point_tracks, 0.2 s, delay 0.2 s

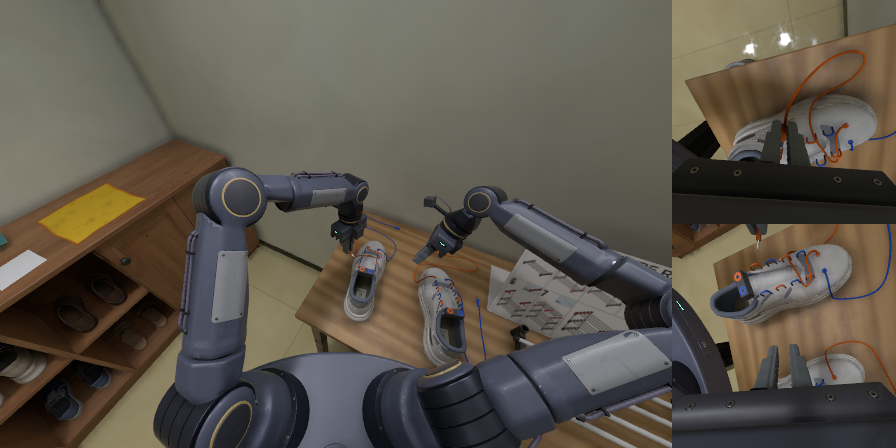R 236 95 637, -42 65 64, 53 -40 75, 13. L 39 80 731, -1 77 64, 72 -44 54, 7. Base. Head 0 49. Camera 1538, 0 -66 -75
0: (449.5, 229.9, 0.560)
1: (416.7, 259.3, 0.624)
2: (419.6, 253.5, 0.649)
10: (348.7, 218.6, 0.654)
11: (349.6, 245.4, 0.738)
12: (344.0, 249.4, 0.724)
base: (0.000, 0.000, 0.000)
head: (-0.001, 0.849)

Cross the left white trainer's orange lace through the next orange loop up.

0: (442.8, 236.2, 0.582)
1: (411.7, 264.0, 0.646)
2: (414.7, 258.2, 0.671)
10: (371.0, 217.6, 0.655)
11: (361.8, 245.7, 0.733)
12: (358.9, 248.7, 0.719)
head: (0.001, 0.849)
